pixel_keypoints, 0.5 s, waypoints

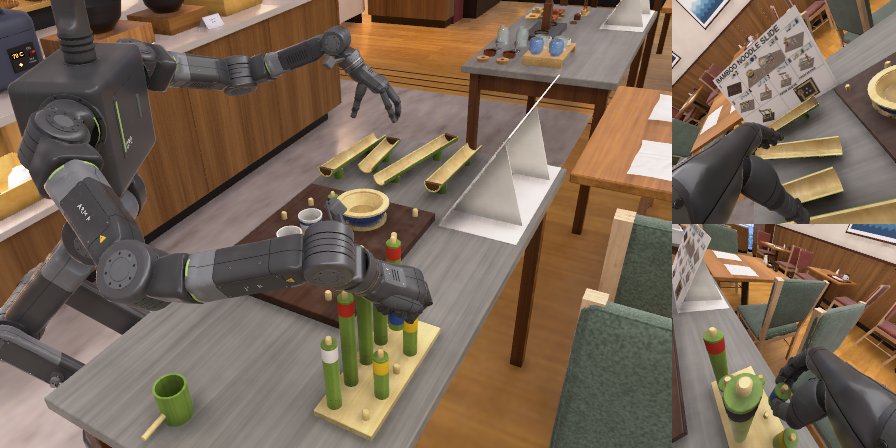R 100 136 955, 4 61 79, 99 -11 4, 20, tips 15 29 124, 23 62 125, 6 64 125, -10 41 57, -22 41 52. L 104 -295 1604, 6 84 54, -93 -15 34, 96, tips 15 12 123, 21 -106 124, 4 -106 125, -13 -107 122, -28 -104 102. Base. Camera 801, -6 -84 -54

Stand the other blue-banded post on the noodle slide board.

R560432466548509470563506469t501509498i500496499m500495498r500503498l500501499 L535274500517335500557340500 B500500500
